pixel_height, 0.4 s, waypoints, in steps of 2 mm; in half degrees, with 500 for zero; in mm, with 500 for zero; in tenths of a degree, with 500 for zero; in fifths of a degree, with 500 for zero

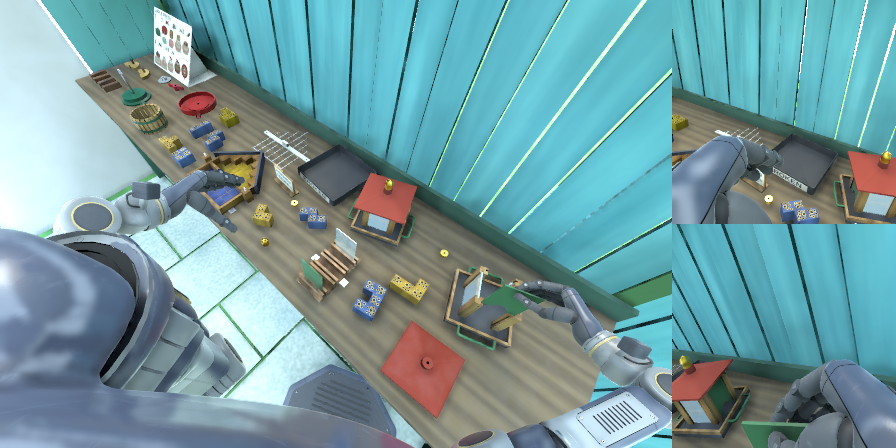R 418 588 207, -69 56 46, 48 -12 87, 0, tips 16 43 122, 22 57 123, 5 57 123, -12 60 122, -27 74 110. L -216 444 357, 67 73 14, 5 14 -99, 96, tips 15 12 123, 21 -106 124, 4 -106 125, -13 -107 122, -28 -104 102. Base. Head 19 56. Camera 1651, 0 83 56, 100 0 0

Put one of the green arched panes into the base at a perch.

R506302501500500500500t501510496i499494498m500496498l500500500 L234202604
